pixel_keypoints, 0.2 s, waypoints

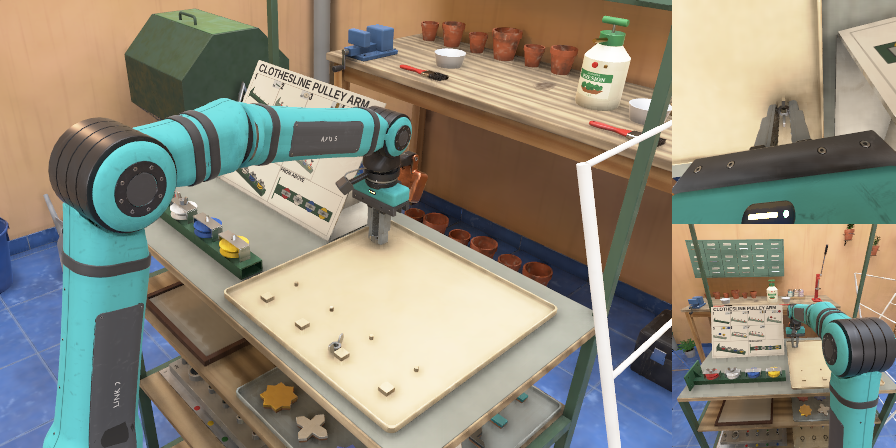R 86 23 1271, -1 87 49, -69 -37 63, 16. Camera 667, 2 -87 -49

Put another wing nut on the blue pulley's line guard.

R539429478540514481531506477
